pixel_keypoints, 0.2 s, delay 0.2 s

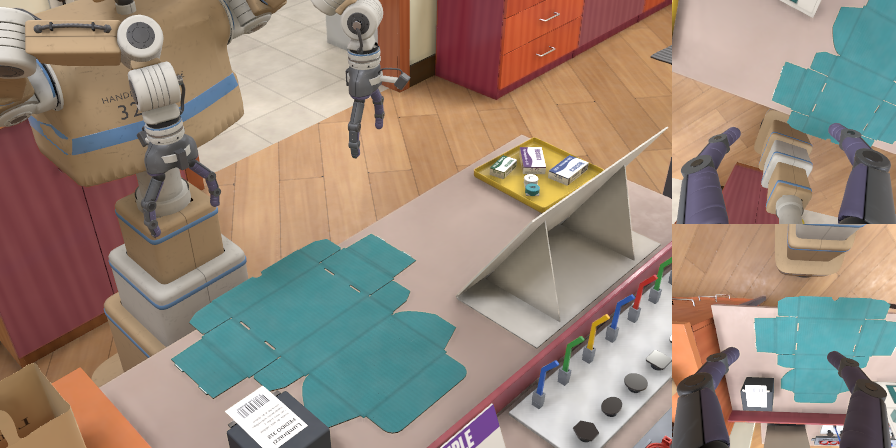R -258 -18 1351, 10 83 55, 74 -43 52, 104, tips 0 -61 146, 0 60 147. L 61 -171 1528, 6 83 55, -40 53 -75, 104, tips 0 61 146, 0 -60 147. Base. Camera 1846, -5 -80 -60

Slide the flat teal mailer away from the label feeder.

R344461499340573497386535487t500511500i500482500 L534308506543410505535379499t500489500i500518500 B500500500
